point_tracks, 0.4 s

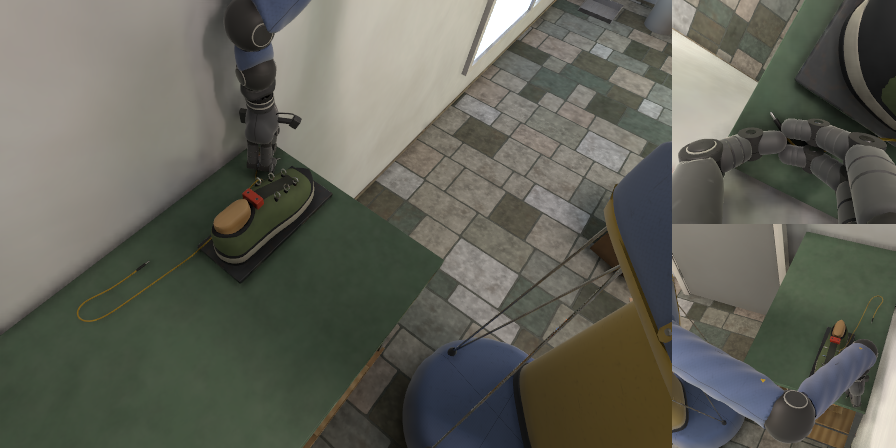R -169 -156 1027, -5 54 84, -18 82 -54, 0, tips 0 -9 158, 15 7 160, -15 5 159. Base. Camera 792, 5 -54 -84
0: (262.1, 123.9, 0.927)
1: (267.8, 157.0, 1.033)
2: (265.6, 162.9, 1.022)
3: (0.000, -0.009, 0.158)
4: (0.015, 0.007, 0.160)
5: (-0.015, 0.005, 0.159)
base: (0.000, 0.000, 0.000)

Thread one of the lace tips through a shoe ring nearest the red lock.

0: (262.0, 123.8, 0.926)
1: (268.3, 155.2, 1.036)
2: (264.8, 164.6, 1.018)
3: (0.000, -0.018, 0.159)
4: (0.015, 0.016, 0.161)
5: (-0.015, 0.016, 0.160)
